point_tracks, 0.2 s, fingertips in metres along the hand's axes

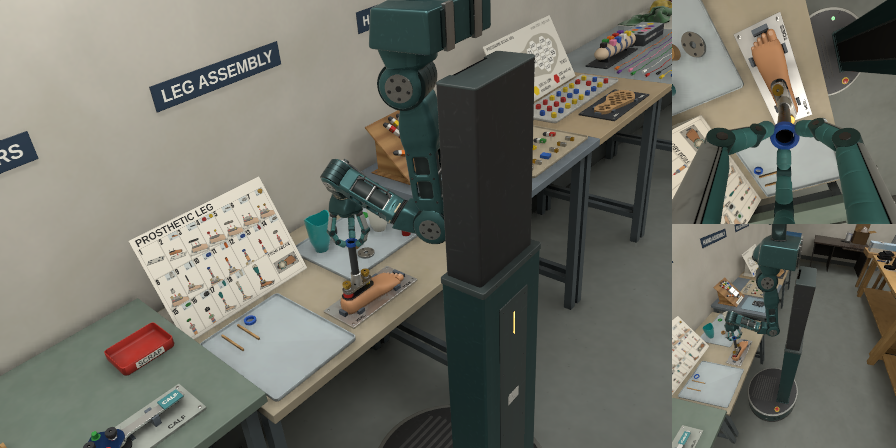R 42 43 1708, 13 86 50, -12 51 -85, 30, tips 0 -22 152, 21 12 152, -21 12 152. Base. Camera 1119, -14 -86 -50
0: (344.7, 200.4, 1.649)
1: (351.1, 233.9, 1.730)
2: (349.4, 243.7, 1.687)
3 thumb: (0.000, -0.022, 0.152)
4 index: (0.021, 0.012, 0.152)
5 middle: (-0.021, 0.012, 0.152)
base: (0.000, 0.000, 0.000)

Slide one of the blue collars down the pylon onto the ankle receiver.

0: (345.7, 205.8, 1.658)
1: (351.9, 240.4, 1.733)
2: (350.7, 247.4, 1.703)
3 thumb: (0.000, -0.014, 0.149)
4 index: (0.010, 0.006, 0.148)
5 middle: (-0.010, 0.006, 0.148)
